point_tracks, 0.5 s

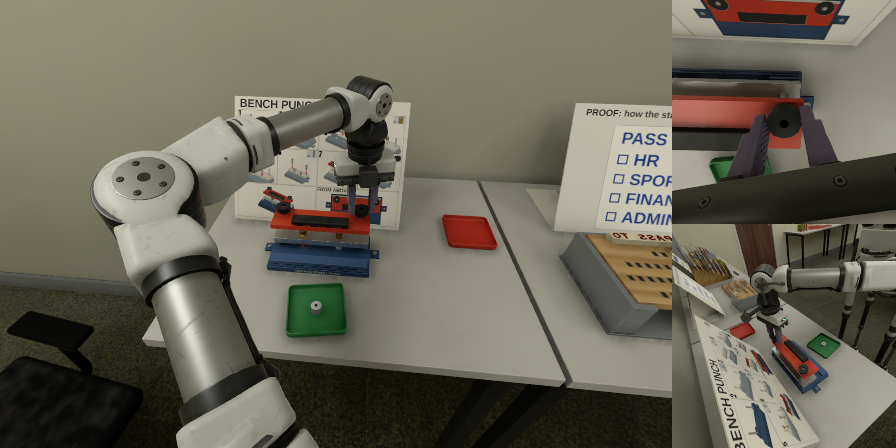R 54 -36 664, 0 76 65, 99 -10 12, 31. Base. Head 5 40. Camera 515, 0 -77 -64
0: (363.8, 155.1, 0.587)
1: (348.7, 207.3, 0.661)
2: (372.2, 205.0, 0.667)
base: (0.000, 0.000, 0.000)
head: (0.080, 0.699)

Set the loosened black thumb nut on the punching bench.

0: (363.6, 153.3, 0.584)
1: (358.7, 210.6, 0.647)
2: (362.2, 199.2, 0.677)
head: (0.079, 0.699)
